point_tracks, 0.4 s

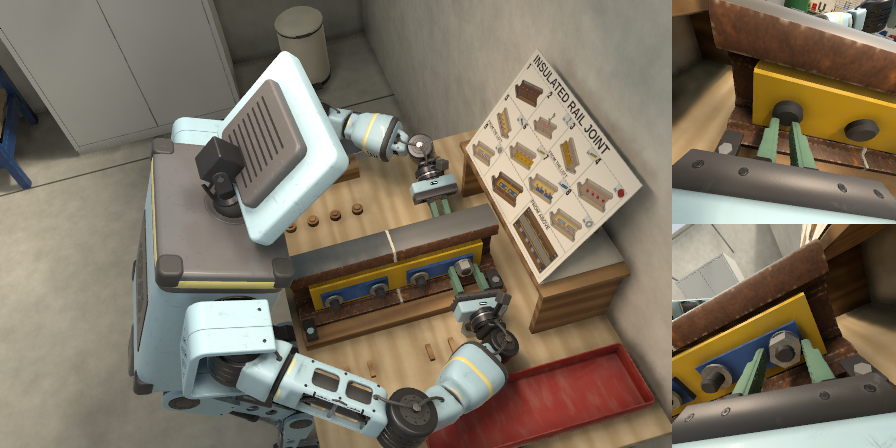R 305 112 1406, -22 -76 61, 97 -11 21, 48. L 276 2 1494, 26 94 -21, -97 25 -6, 16. Base. Camera 1316, -12 -60 -79
0: (481.4, 313.3, 1.333)
1: (449.5, 272.0, 1.399)
2: (476.0, 268.4, 1.413)
10: (430.0, 179.9, 1.519)
11: (437.2, 225.6, 1.493)
12: (450.7, 222.0, 1.495)
base: (0.000, 0.000, 0.000)

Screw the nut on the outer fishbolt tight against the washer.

0: (483.1, 313.3, 1.335)
1: (455.6, 275.2, 1.417)
2: (473.1, 264.9, 1.397)
10: (430.4, 181.5, 1.515)
11: (437.6, 227.3, 1.488)
12: (451.1, 223.8, 1.490)
